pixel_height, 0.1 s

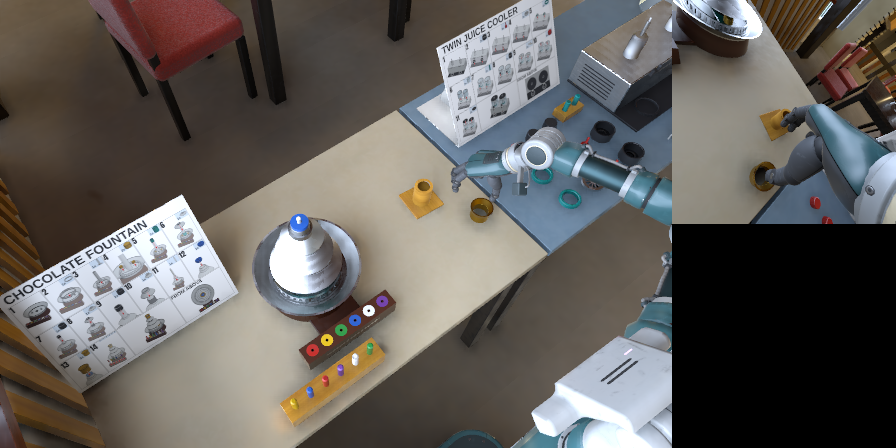R 305 1071 722, 1 100 -1, -91 1 41, 73, tips 15 2 125, 24 91 125, 6 91 125, -10 40 66, -21 39 60. Base. Camera 1222, -3 86 51, 100 3 0

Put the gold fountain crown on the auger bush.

R483195110501500500501t500500500i500500500m500500500r500500500l500500500 B500500500
